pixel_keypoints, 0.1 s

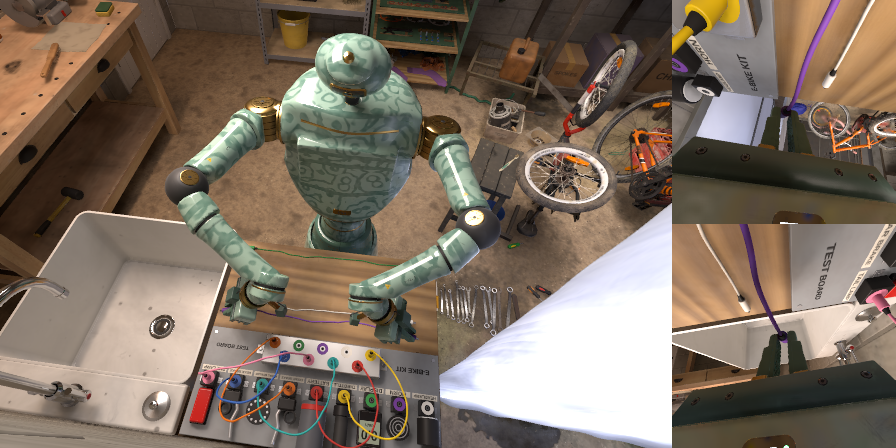R -281 223 917, -64 41 65, -3 83 -55, 11. L 193 287 907, 60 58 55, 28 -79 54, 11. Base. Camera 997, 3 -55 -83

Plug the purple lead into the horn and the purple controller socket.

R409603454394616467392627474 L555639459575658473575671479
